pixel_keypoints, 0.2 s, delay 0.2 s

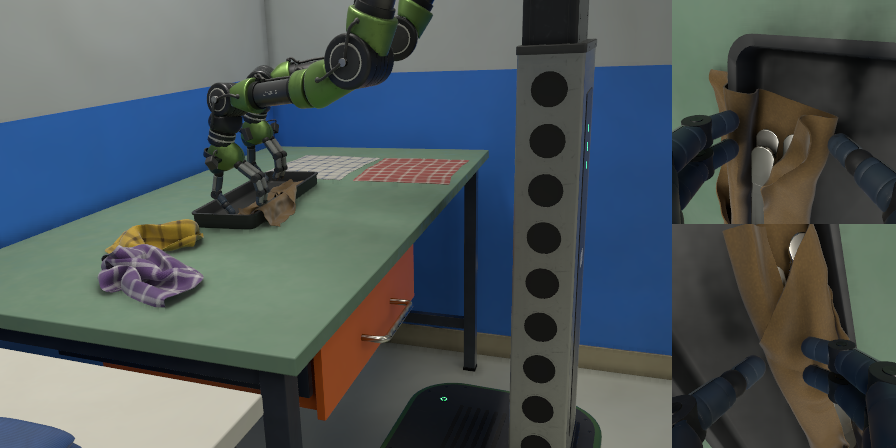R -167 -126 1678, 32 94 11, 80 -21 -56, 26, tips 0 -22 145, 12 21 147, -12 21 147. L -205 -45 1476, 39 91 15, -87 31 39, 65, tips 0 42 145, 12 -41 147, -12 -41 146. Base. Camera 1204, -5 -96 -28

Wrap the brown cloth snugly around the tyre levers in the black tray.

R419360500429428499440423501t500500500i500500500m500500500 L395390494401474495434454493t500500500i500500500m500500500
